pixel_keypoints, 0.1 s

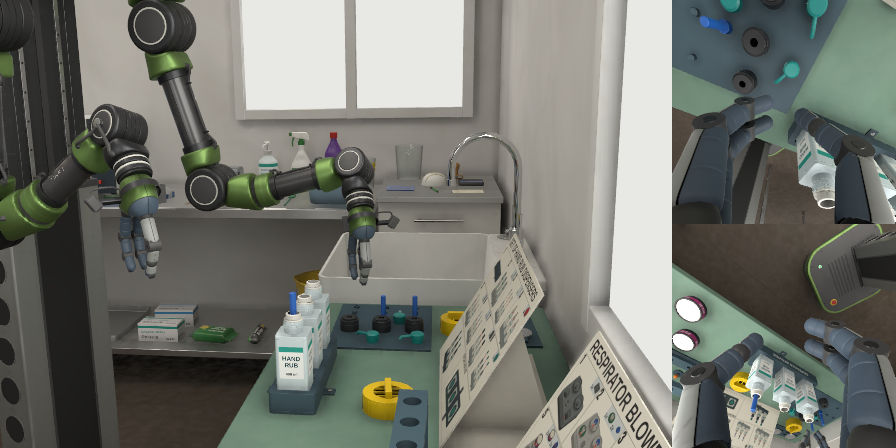R -324 69 1218, 2 98 21, -57 -16 80, 41, tips 0 -30 145, 12 29 147, -12 28 146. L 56 111 1577, 1 97 25, 19 24 -95, 21, tips 0 19 146, 12 -19 147, -12 -18 147. Base. Camera 592, -2 -98 -20

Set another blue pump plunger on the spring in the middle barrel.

R303455500314565502302554498t500500500i500500500m500500500 L536503543538584541534574544t500500500i500500500m500500500 B500500500
